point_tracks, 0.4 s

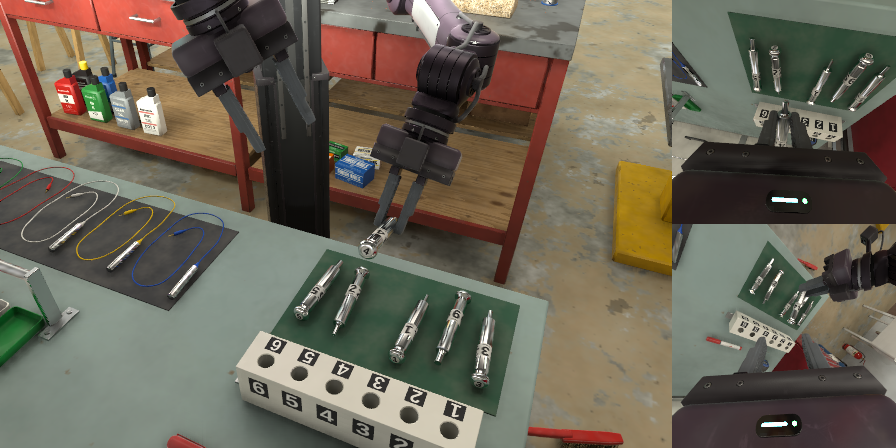R -60 -106 569, 42 73 54, 87 -50 1, 50. L 75 -3 729, -35 93 15, 90 38 -23, 18. Camera 602, 0 -78 -63
0: (219.8, 19.3, 0.505)
1: (250.7, 140.8, 0.569)
2: (307.8, 108.2, 0.569)
10: (422.3, 137.6, 0.711)
11: (402.7, 225.8, 0.725)
12: (376.9, 215.3, 0.734)

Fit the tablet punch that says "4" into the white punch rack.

0: (237.4, 43.8, 0.531)
1: (291.1, 152.1, 0.586)
2: (337.9, 108.2, 0.582)
10: (425.3, 106.5, 0.699)
11: (385.9, 187.9, 0.689)
12: (372.7, 180.7, 0.694)
